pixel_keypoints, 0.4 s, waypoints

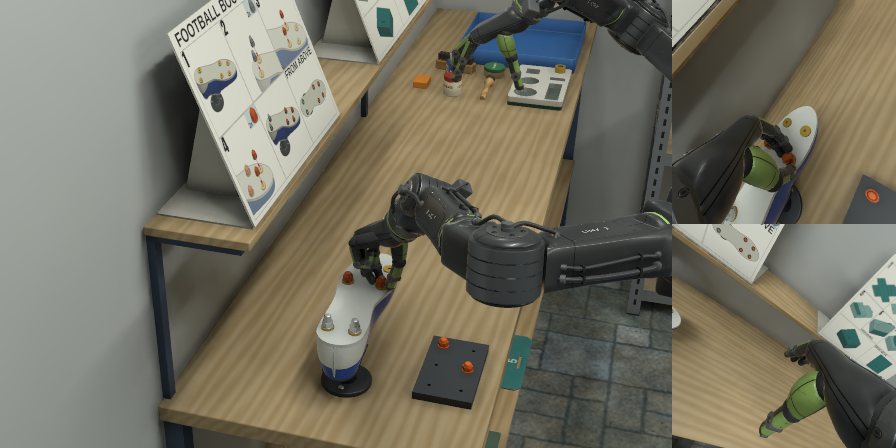R 274 -262 1899, 0 87 49, -92 -19 34, 96, tips 15 -12 123, 21 106 124, 4 106 125, -13 107 122, -28 104 102. L 76 90 1724, 0 87 49, 67 36 -65, 17, tips 16 -31 124, 24 -63 125, 7 -62 125, -10 -41 58, -22 -40 52. Base. Camera 1074, 0 -87 -49

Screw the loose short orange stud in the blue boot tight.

R654188500680290500619276500 L546485500558581506532579494t499500500i500500500m500500500r500501505l500502507 B500500501
